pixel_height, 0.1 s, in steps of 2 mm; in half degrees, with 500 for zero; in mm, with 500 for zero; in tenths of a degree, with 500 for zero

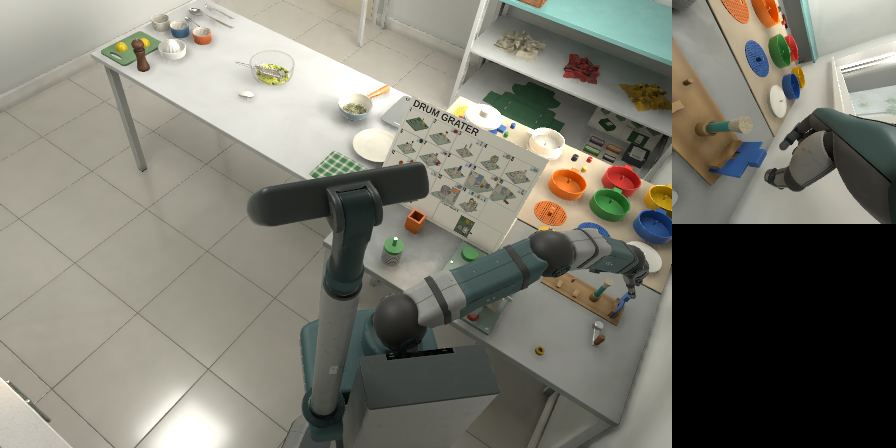R 947 1167 757, 39 87 -30, 60 0 80, 21, tips 15 22 125, 15 72 125, 6 44 74. Base. Camera 2150, 6 78 63, 100 -7 0

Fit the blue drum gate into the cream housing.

R634288490500500500500t500500500i500500500m500500500 B500500500
